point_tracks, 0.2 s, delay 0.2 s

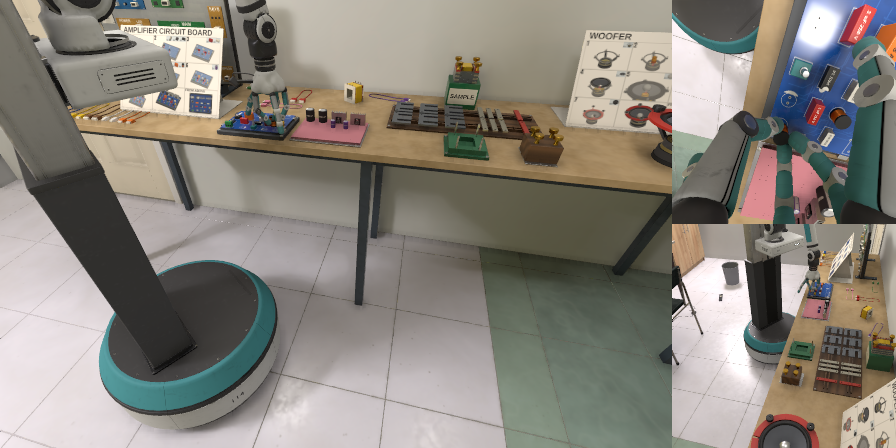R -201 -332 1050, 1 78 63, 76 -42 50, 14, tips 0 -15 146, 98 -32 140, 7 11 145, -10 14 147, -98 -32 140. Base. Camera 1239, -1 -78 -63
0: (266.2, 78.7, 0.975)
1: (267.0, 119.8, 1.041)
2: (276.1, 117.1, 1.058)
3: (0.000, -0.015, 0.146)
4: (0.098, -0.032, 0.140)
5: (0.007, 0.011, 0.145)
6: (-0.010, 0.014, 0.147)
7: (-0.098, -0.032, 0.140)
base: (0.000, 0.000, 0.000)

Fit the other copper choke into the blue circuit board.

0: (266.5, 81.3, 0.979)
1: (269.2, 121.6, 1.049)
2: (274.6, 119.9, 1.059)
3: (0.000, -0.013, 0.145)
4: (0.101, -0.033, 0.139)
5: (0.006, 0.009, 0.144)
6: (-0.009, 0.012, 0.146)
7: (-0.101, -0.033, 0.138)
